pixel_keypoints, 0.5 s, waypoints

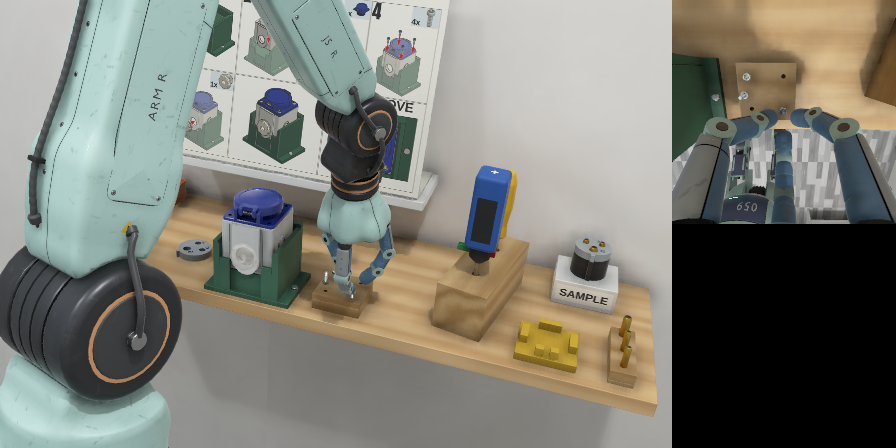R 24 72 1019, 0 78 62, 66 47 -59, 16, tips 0 -16 147, 14 8 147, -14 8 147. Base. Camera 591, 6 -89 -46

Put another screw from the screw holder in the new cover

R515496512505588511523608511t500500500i500500500m500500500 B500500500
